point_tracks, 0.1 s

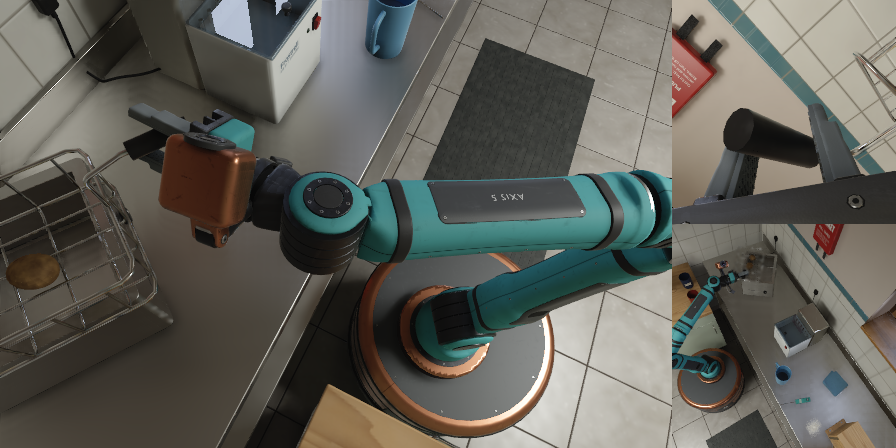R -211 -100 491, -88 -45 15, -27 74 62, 37. Camera 1744, 6 -40 -92
0: (235.7, 179.2, 0.473)
1: (142.8, 108.8, 0.473)
2: (142.5, 153.7, 0.508)

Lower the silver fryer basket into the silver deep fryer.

0: (199.0, 173.5, 0.486)
1: (108.7, 106.1, 0.487)
2: (108.9, 145.7, 0.517)
